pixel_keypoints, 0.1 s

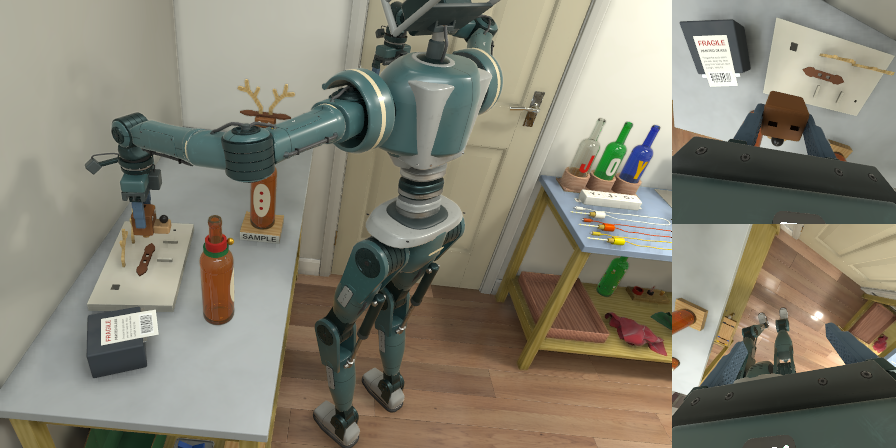R 161 -439 1527, -11 81 58, 75 -32 58, 110. L -436 -20 1099, -12 81 58, -11 -59 80, 52. Base. Camera 926, 11 -81 -58

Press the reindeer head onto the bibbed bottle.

R557233500 L318392477326452476322475483 B500500500
